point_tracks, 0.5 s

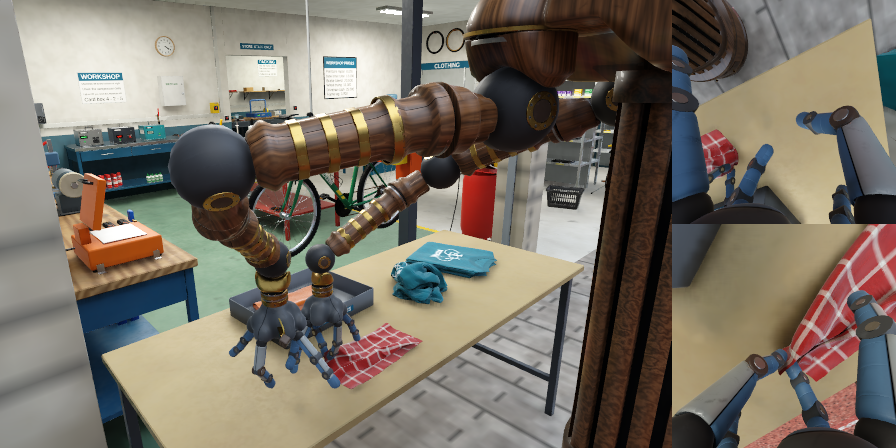R -26 369 1299, 6 97 23, 66 14 -74, 0, tips 0 -7 181, 119 0 176, 0 13 180, -118 0 176. L -130 344 1051, 3 96 29, -48 27 -83, 55, tips 0 37 179, 146 0 158, 0 -37 179, -140 0 163. Base. Camera 789, -3 -96 -29
0: (323.2, 312.5, 1.271)
1: (323.7, 349.7, 1.306)
2: (328.2, 352.1, 1.292)
3: (0.000, -0.007, 0.181)
4: (0.119, 0.000, 0.176)
5: (0.000, 0.013, 0.180)
6: (-0.118, 0.000, 0.176)
10: (275.9, 324.6, 1.016)
11: (269.7, 379.4, 1.020)
12: (288.5, 361.9, 1.082)
13: (0.000, 0.037, 0.179)
14: (0.146, 0.000, 0.158)
15: (0.000, -0.037, 0.179)
16: (-0.140, 0.000, 0.163)
base: (0.000, 0.000, 0.000)

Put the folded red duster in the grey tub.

0: (318.9, 290.4, 1.275)
1: (322.9, 331.7, 1.287)
2: (327.1, 332.6, 1.270)
3: (0.000, 0.028, 0.156)
4: (0.115, 0.000, 0.177)
5: (0.000, -0.034, 0.143)
6: (-0.116, 0.000, 0.177)
10: (275.9, 324.7, 1.016)
11: (269.7, 379.5, 1.019)
12: (288.5, 361.9, 1.082)
15: (0.000, -0.038, 0.179)
16: (-0.146, 0.000, 0.157)
